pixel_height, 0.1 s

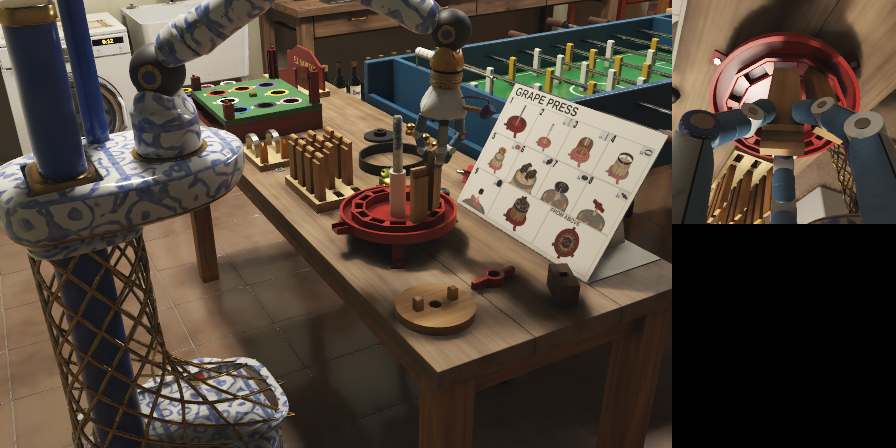R 182 512 1303, -6 100 5, -89 -3 -45, 19, tips 0 -16 147, 13 9 146, -18 10 148. Base. Camera 707, -2 45 89, 100 4 0

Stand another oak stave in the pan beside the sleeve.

R437161186501499497485t500501499i497500499m505497498
